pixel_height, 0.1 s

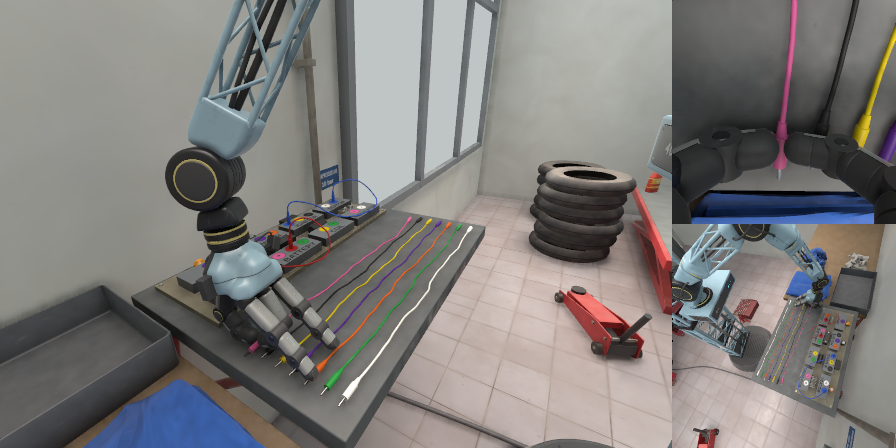R -142 372 401, 13 99 -7, 87 -15 -48, 2, tips 0 -16 158, 30 119 162, 0 10 160, -30 119 162. Base. Camera 378, -2 39 92, 100 5 0

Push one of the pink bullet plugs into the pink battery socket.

R259339011500500500498t500503499i500497502m500495498r500494504 B500500500
